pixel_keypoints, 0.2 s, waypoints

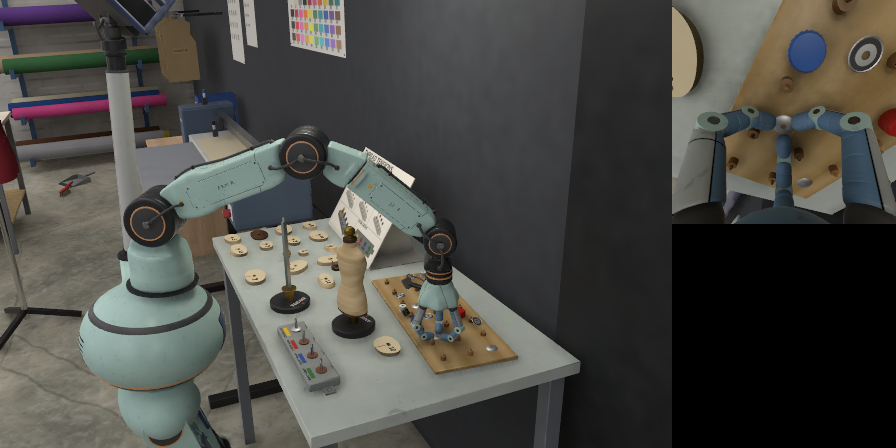R 239 265 1451, 4 94 35, 95 -14 27, 20, tips 0 -18 133, 15 9 133, -16 9 133. Base. Camera 782, -5 -93 -35

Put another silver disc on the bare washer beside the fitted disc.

R601601501595669502605667499t500504496i493496495m507496495
